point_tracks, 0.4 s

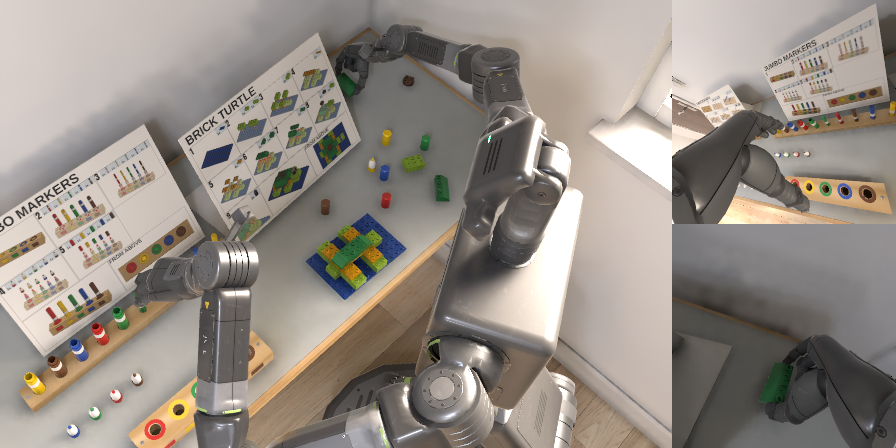R 30 -364 1897, -29 67 69, -61 -68 41, 39, tips 15 9 125, 15 81 125, 6 44 65, -9 40 58, -21 40 52. L -254 120 1237, -3 53 85, 95 28 -14, 96, tips 15 12 123, 21 -106 124, 4 -106 125, -13 -107 122, -28 -104 102. Base. Camera 1455, 4 -53 -85
0: (361.4, 40.5, 1.814)
1: (353.9, 86.9, 1.885)
2: (339.7, 73.0, 1.909)
3: (0.015, 0.009, 0.125)
4: (0.015, 0.081, 0.125)
5: (0.006, 0.044, 0.065)
6: (-0.009, 0.040, 0.058)
7: (-0.021, 0.040, 0.052)
10: (171.0, 259.7, 1.135)
11: (214.3, 305.7, 1.228)
12: (150.2, 284.9, 1.245)
13: (0.015, 0.012, 0.123)
14: (0.021, -0.106, 0.124)
15: (0.004, -0.106, 0.125)
16: (-0.013, -0.107, 0.122)
17: (-0.028, -0.104, 0.102)
base: (0.000, 0.000, 0.000)

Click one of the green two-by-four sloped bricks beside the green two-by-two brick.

0: (383.1, 45.6, 1.768)
1: (379.5, 92.2, 1.840)
2: (364.0, 85.2, 1.851)
3: (0.016, 0.033, 0.122)
4: (0.017, 0.057, 0.121)
5: (0.006, 0.045, 0.063)
6: (-0.010, 0.041, 0.056)
7: (-0.021, 0.041, 0.052)
10: (172.0, 259.7, 1.135)
11: (215.2, 305.7, 1.228)
12: (151.0, 284.8, 1.244)
